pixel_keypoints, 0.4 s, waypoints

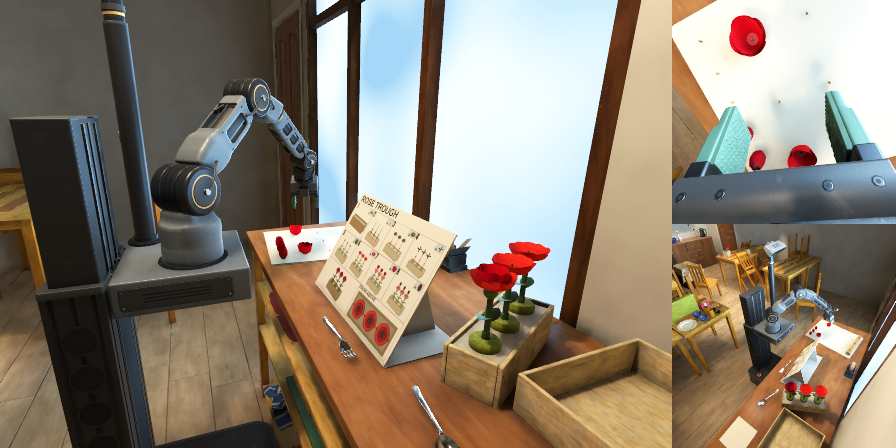R -115 -79 1451, -2 78 62, 100 0 3, 68. Base. Camera 500, 0 -96 -28

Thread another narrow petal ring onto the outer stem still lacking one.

R455451575449485580470486573
